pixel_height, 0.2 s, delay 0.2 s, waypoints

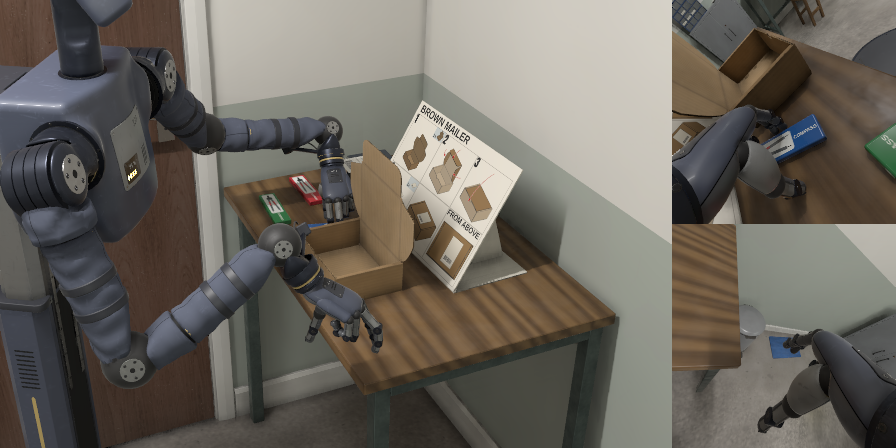R 9 1010 1363, 0 100 0, 99 0 -17, 96, tips 15 -12 123, 24 105 124, 6 106 125, -10 40 66, -21 39 59. L -16 1126 1987, 0 100 -1, -21 1 98, 79, tips 15 -1 124, 23 -93 126, 6 -96 125, -10 -40 66, -22 -39 60. Base. Camera 1140, 0 49 87, 100 0 0

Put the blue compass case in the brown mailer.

R342339129t500500500i499500500m500500500r500500500l501500500 L329223011501500500472t500482500i500493500m500506500r500499500l500500500 B500500500
